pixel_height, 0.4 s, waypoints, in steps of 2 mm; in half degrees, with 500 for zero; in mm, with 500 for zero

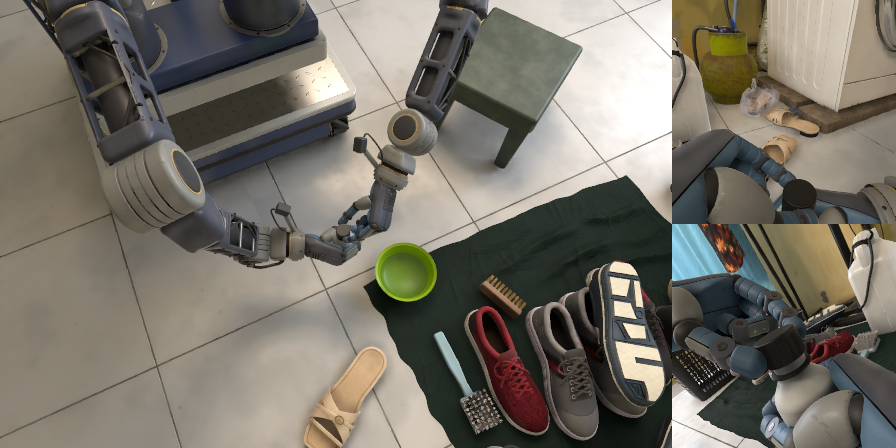R 46 849 355, 78 16 61, 62 -3 -78, 0, tips 14 36 100, 18 42 102, 5 35 100, -10 38 99. L 18 789 332, -74 64 -20, -26 0 96, 11, tips 11 -22 104, 12 -56 105, 6 -37 55, -8 -34 49. Camera 1015, 0 92 40, 100 0 0

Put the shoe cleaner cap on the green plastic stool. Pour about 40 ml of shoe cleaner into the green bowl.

R361234083499529500500t500525486i499484491m500498498r500498499 L345228114500448500489t503486496i502514496m500500498r500499498
